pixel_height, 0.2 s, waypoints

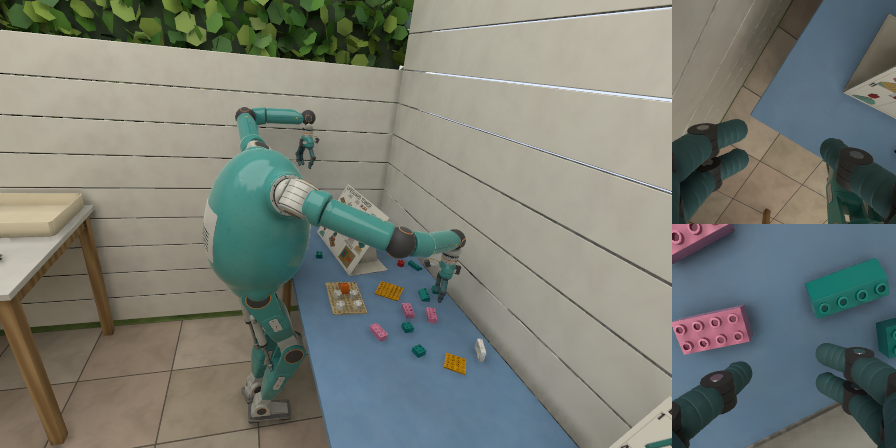R 467 758 1076, 0 100 1, 26 -1 96, 44, tips 0 -31 146, 12 30 147, -12 30 147. L -112 496 1757, 0 100 0, 70 0 -71, 50, tips 0 34 145, 12 -33 146, -12 -33 146. Base. Camera 827, 4 42 90, 100 -9 0

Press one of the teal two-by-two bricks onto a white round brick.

R439293068500500500501t500500500i500500500m500500500 L305163331500500500501t500500500i500500500m500500500 B501485555
